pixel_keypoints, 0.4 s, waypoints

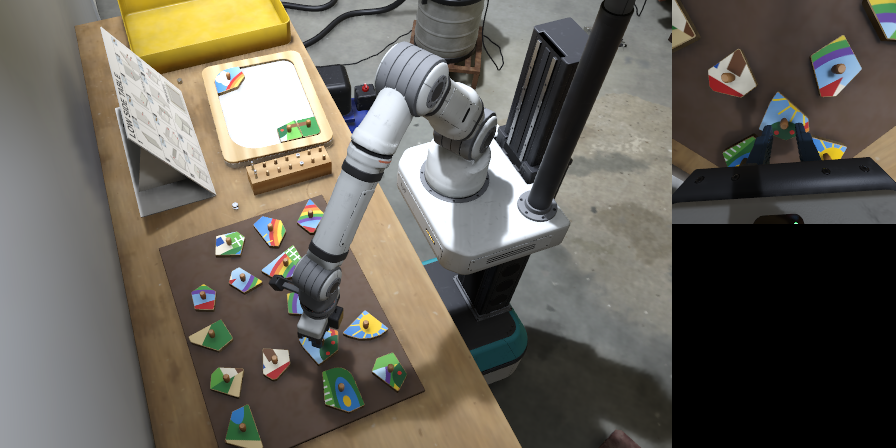R -32 226 1268, 1 60 80, 34 -75 56, 30. Base. Camera 2078, -1 -60 -80

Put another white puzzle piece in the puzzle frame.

R482630518479687517488656517
